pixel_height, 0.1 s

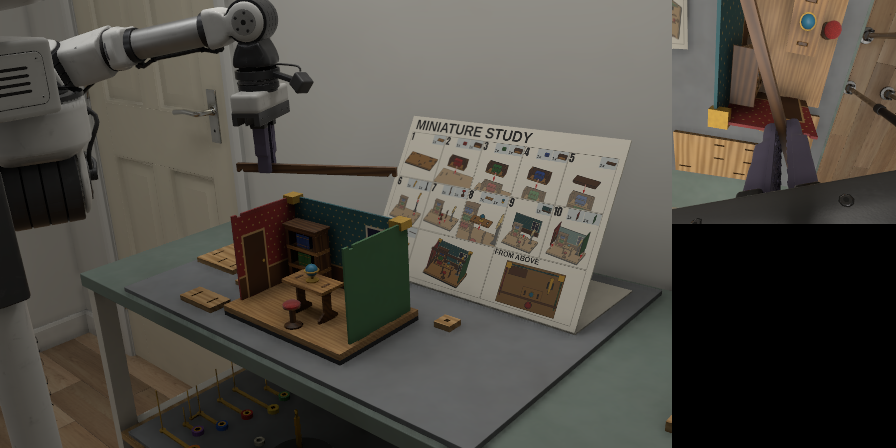R -130 285 1133, 0 100 0, -35 1 -94, 7. Base. Camera 543, -2 33 94, 100 7 0

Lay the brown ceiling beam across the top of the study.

R255176244499536500493 B500500500
